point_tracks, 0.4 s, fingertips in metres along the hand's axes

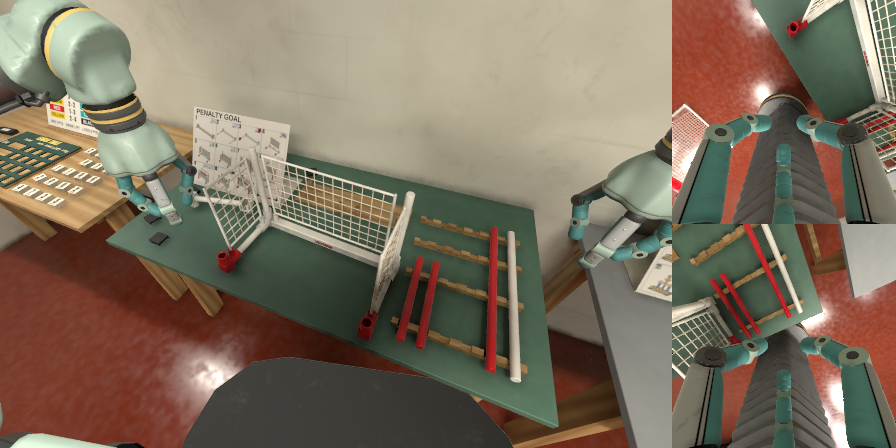R 378 34 405, 0 70 72, 21 70 -68, 44, tips 0 -30 146, 26 15 146, -26 15 147. L -274 -27 466, 1 70 72, 46 -64 61, 35, tips 0 26 146, 22 -13 147, -23 -13 146. Base. Head 8 46. Camera 715, 0 -70 -72
0: (663.6, 180.1, 0.319)
1: (576.5, 230.7, 0.427)
2: (613.5, 264.0, 0.383)
3 thumb: (0.000, -0.030, 0.146)
4 index: (0.026, 0.015, 0.146)
5 middle: (-0.026, 0.015, 0.147)
10: (134.0, 142.5, 0.380)
11: (184.8, 197.5, 0.483)
12: (157.7, 217.4, 0.449)
13 thumb: (0.000, 0.026, 0.146)
14 index: (0.022, -0.013, 0.147)
15 middle: (-0.023, -0.013, 0.146)
base: (0.000, 0.000, 0.000)
head: (0.138, 0.804)

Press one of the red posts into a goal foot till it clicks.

0: (657.2, 177.6, 0.321)
1: (572.5, 228.9, 0.428)
2: (609.1, 261.7, 0.385)
5 middle: (-0.025, 0.015, 0.146)
10: (132.6, 142.6, 0.385)
11: (183.5, 197.3, 0.487)
12: (156.1, 217.1, 0.453)
14 index: (0.022, -0.012, 0.146)
base: (0.001, 0.001, -0.001)
